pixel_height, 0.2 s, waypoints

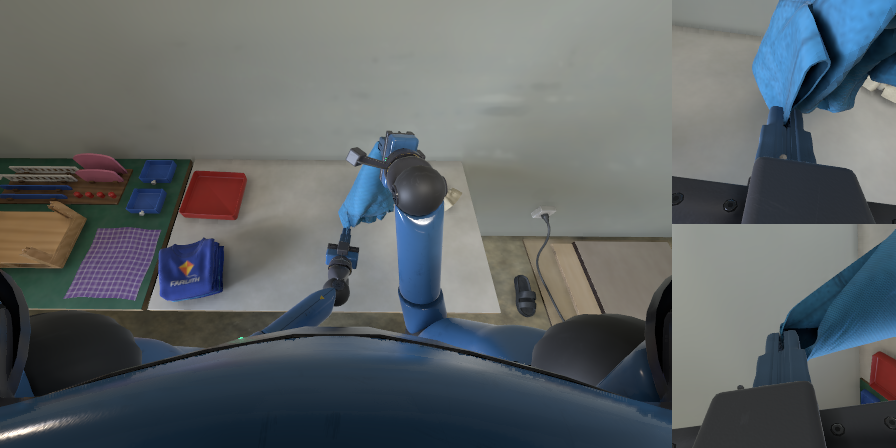R 109 448 433, -6 47 88, -6 88 -48, 2. L 34 814 395, 15 31 94, 99 0 -16, 4. Base. Camera 964, 0 88 47, 100 0 0

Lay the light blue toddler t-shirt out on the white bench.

R385143517500500500500 L345232151500500500497 B500500500
